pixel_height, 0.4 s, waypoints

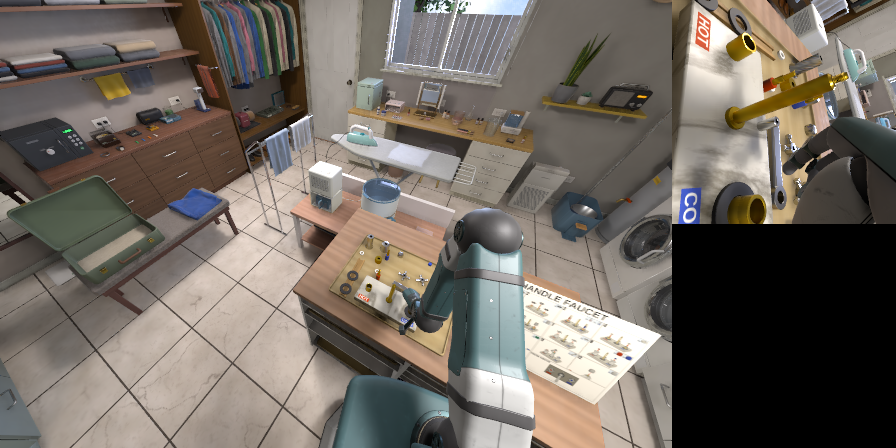R 301 853 385, 35 93 9, -21 -2 98, 50, tips 15 3 124, 15 91 126, 6 44 74. Base. Camera 941, 0 72 70, 100 0 0

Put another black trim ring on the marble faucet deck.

R406289165500489498502t500499500i500501500m500500500 B500500500
